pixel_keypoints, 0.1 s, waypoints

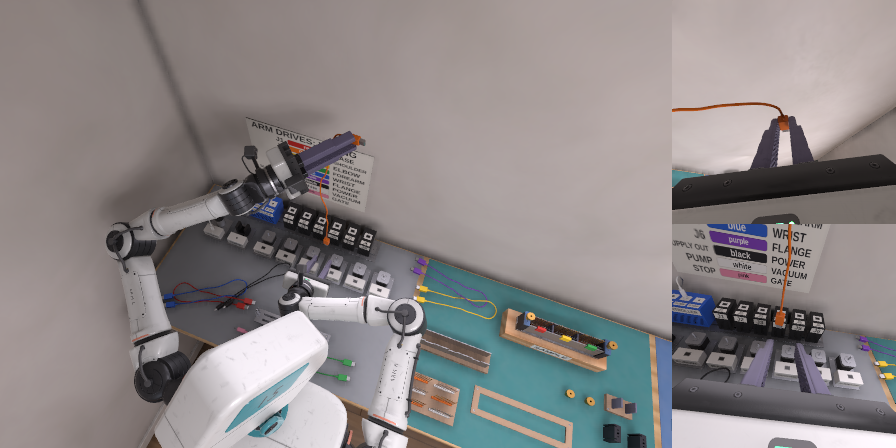R -46 123 1203, 27 -37 89, 94 31 -16, 38. L 27 -172 787, 89 -46 6, -15 -43 -89, 17. Base. Camera 1274, 3 -51 -86

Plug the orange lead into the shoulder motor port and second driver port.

R472569514476538513493547513 L461415500510373510512382491 B499500500
